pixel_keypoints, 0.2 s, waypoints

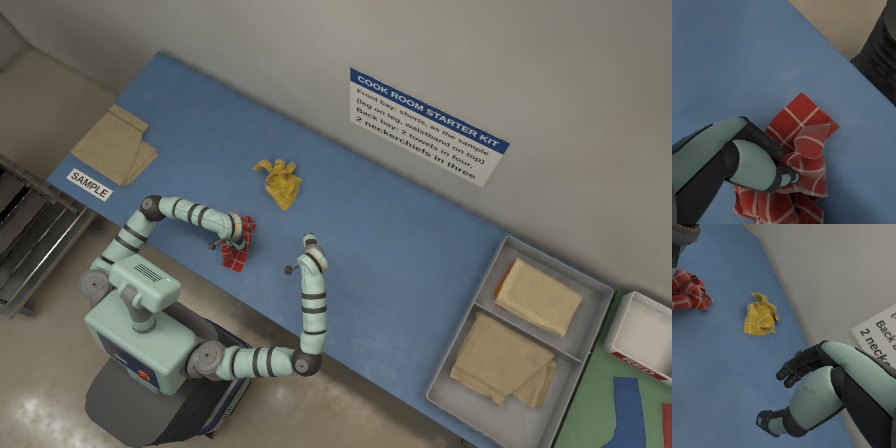R -83 83 1574, 2 34 94, -8 -94 34, 39, tips 13 13 104, 18 64 105, 3 66 106. L -382 68 1728, -59 2 80, -71 -49 -51, 0, tips 12 -35 104, 19 -41 105, 3 -37 104. Base. Camera 1707, -2 -34 -94

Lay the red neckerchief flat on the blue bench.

R471519500474547501473525499t500500500i500501500m500500500 L404516481390518486394522485t506465479i495525485m501510494 B500501500
